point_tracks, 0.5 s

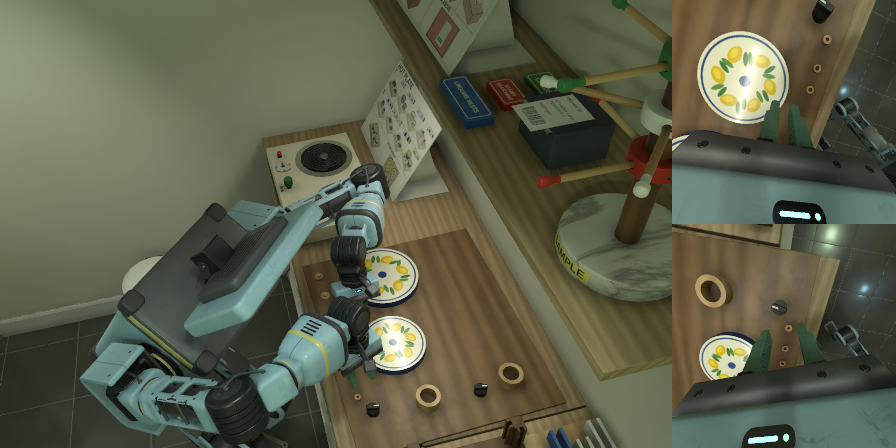R 61 357 1463, 16 79 59, -81 45 -38, 36. L 63 247 1600, 16 89 43, -95 26 -19, 14. Base. Camera 1420, -6 -71 -70
0: (353.8, 342.8, 1.392)
1: (371.0, 371.4, 1.474)
2: (351.7, 384.6, 1.453)
10: (353.2, 280.6, 1.548)
11: (353.7, 323.0, 1.596)
12: (366.3, 319.2, 1.603)
base: (0.000, 0.000, 0.000)

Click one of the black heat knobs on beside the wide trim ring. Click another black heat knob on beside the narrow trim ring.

0: (353.6, 342.3, 1.393)
1: (370.8, 371.0, 1.474)
2: (351.5, 384.2, 1.453)
10: (353.0, 280.3, 1.549)
11: (353.5, 322.8, 1.597)
12: (366.2, 318.9, 1.603)
base: (0.004, -0.007, -0.086)
